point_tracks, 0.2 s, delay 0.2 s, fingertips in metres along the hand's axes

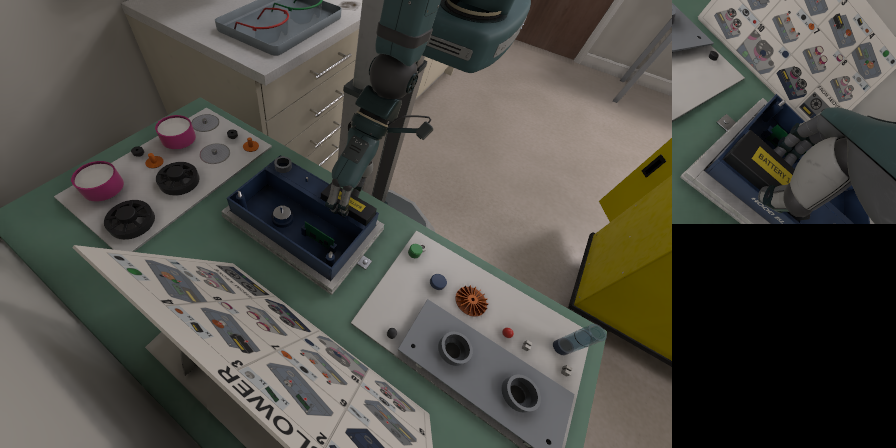R 23 -45 632, -7 57 82, -59 64 -49, 33, tips 15 22 124, 24 69 125, 7 69 126. Base. Camera 563, 6 -58 -81
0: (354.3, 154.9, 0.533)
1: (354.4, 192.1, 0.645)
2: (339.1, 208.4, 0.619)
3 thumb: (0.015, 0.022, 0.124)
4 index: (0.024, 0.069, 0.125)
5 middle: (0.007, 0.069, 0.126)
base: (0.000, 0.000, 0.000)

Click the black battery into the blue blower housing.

0: (354.9, 155.0, 0.533)
1: (357.3, 189.6, 0.649)
2: (337.0, 211.2, 0.614)
3 thumb: (0.015, 0.013, 0.125)
4 index: (0.024, 0.079, 0.126)
5 middle: (0.007, 0.080, 0.126)
